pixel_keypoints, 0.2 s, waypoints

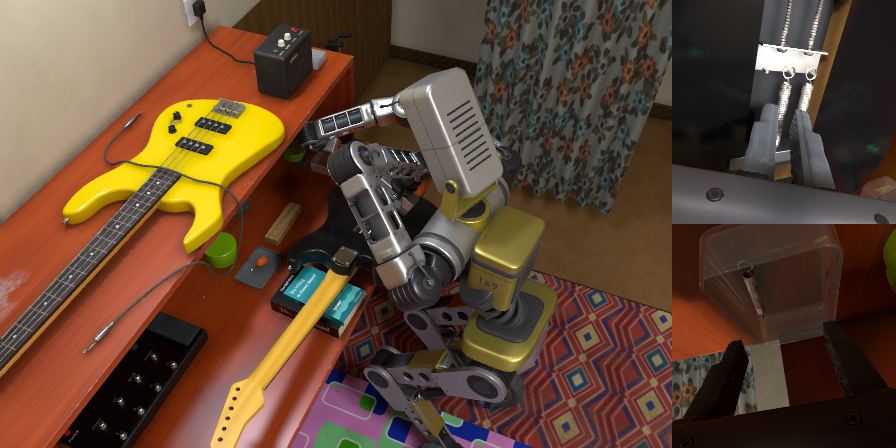R -17 -235 2012, 30 6 95, -91 -29 31, 60. L 114 -24 1782, -46 58 67, -76 -65 4, 12. Base. Camera 1368, -3 -68 -73

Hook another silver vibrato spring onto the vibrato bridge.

L564444499535477499547492499 B500500500
